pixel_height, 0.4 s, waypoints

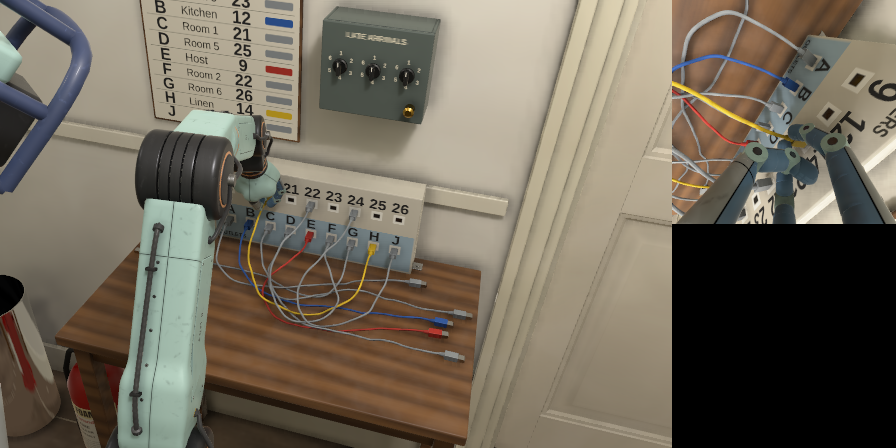R -116 700 1069, 9 88 47, 17 -48 86, 19, tips 0 26 109, 11 8 148, -11 7 148. Base. Camera 843, 3 57 82, 100 -6 0

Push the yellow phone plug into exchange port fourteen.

R264203143500500500510t500500500i507504499m494504499 B499500500
